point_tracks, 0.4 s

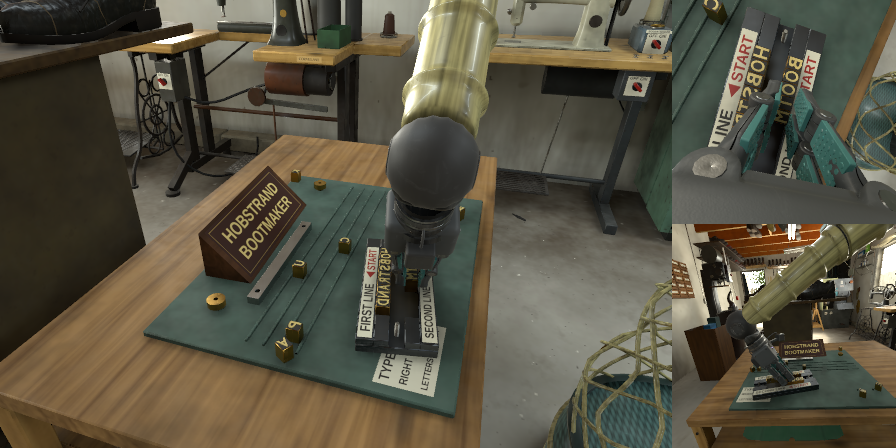R 106 56 635, 7 49 87, 99 6 -11, 17. Base. Camera 432, 0 -86 -50
0: (420.0, 220.5, 0.531)
1: (398.3, 263.0, 0.637)
2: (425.5, 264.9, 0.633)
base: (0.000, 0.000, 0.000)

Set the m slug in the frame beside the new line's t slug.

0: (419.9, 220.5, 0.532)
1: (392.7, 262.7, 0.638)
2: (430.9, 265.4, 0.633)
